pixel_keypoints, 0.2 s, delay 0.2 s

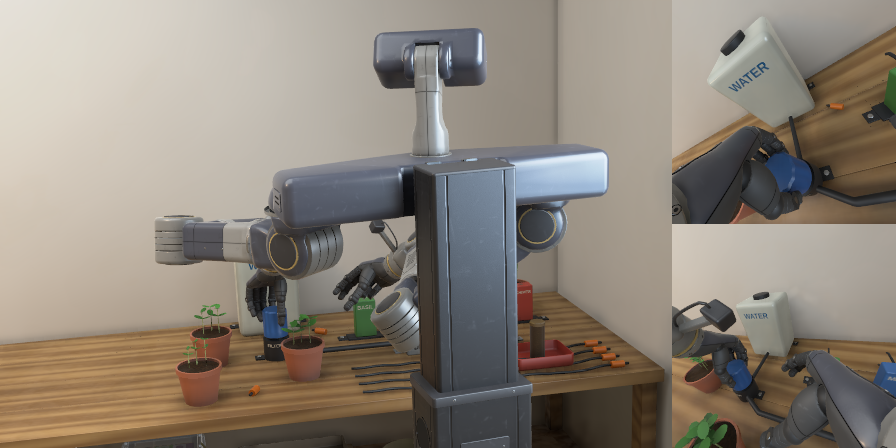R 19 167 2108, -67 74 3, -18 -20 96, 87, tips 15 -4 124, 24 98 125, 6 97 125, -10 40 66, -21 39 60. L -137 213 2147, 8 99 12, 39 8 -92, 49, tips 16 -14 124, 21 -78 125, 4 -78 126, -13 -71 121, -28 -73 109. Base. Camera 754, -5 -98 -21

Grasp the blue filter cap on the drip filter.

R544551500t500500500i500500500m500500500r500500500l499500500 L437560499435642502443634497t500471493i499518497m500510498r500500500l500500500 B500500500
